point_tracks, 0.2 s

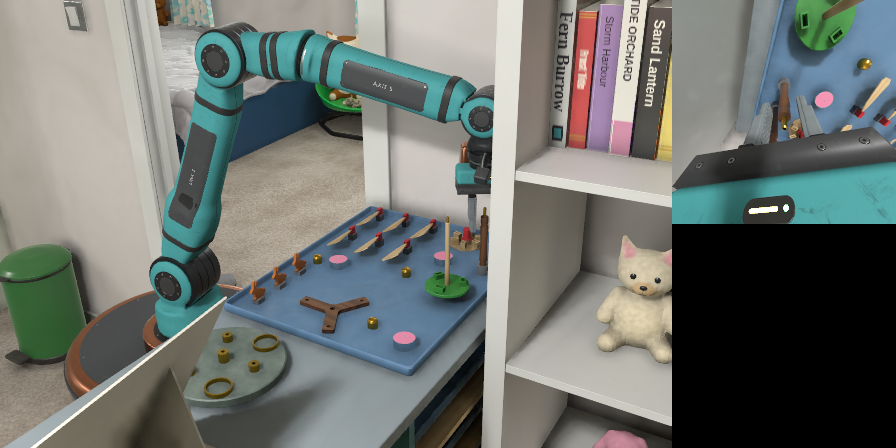R 287 1 1403, 6 91 41, -100 3 7, 35. Camera 1494, -6 -91 -42
0: (485.6, 165.2, 1.354)
1: (498.1, 223.4, 1.401)
2: (469.4, 224.2, 1.405)

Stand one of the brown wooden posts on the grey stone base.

0: (485.4, 167.6, 1.355)
1: (498.0, 225.6, 1.403)
2: (469.3, 226.4, 1.407)
